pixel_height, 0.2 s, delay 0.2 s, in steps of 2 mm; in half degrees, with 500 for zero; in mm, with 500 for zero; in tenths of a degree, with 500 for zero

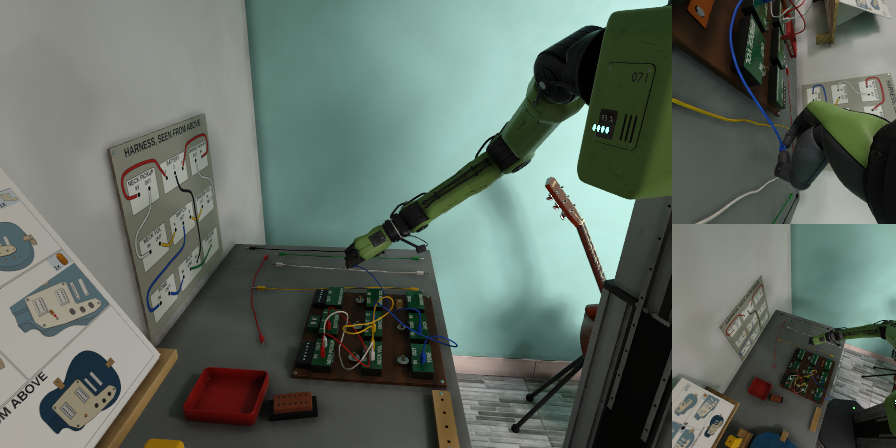R 32 564 1064, -56 72 41, -67 -10 -74, 0, tips 17 34 106, 19 55 109, 7 44 67, -10 41 59. Base. Camera 1412, -1 38 92, 100 2 0

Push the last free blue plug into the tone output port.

R349262429495498502500t500504498i501495497m500500501r500500501 B500500500
